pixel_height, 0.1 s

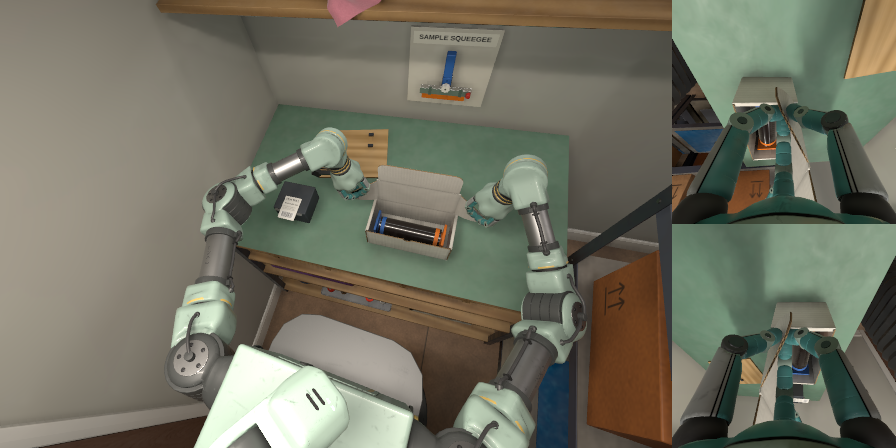R 261 864 412, -15 98 14, -76 -3 -65, 0, tips 0 -11 146, 6 3 146, -5 4 146. L -66 865 512, 21 98 3, -26 3 97, 0, tips 0 11 146, 6 -3 146, -6 -4 145. Base. Camera 1040, -14 89 43, 99 15 0

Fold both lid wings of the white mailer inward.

R472216177495521508499t500510495i487493492m511492493 L359195177491480497499t500489495i488506493m512507493 B500500500
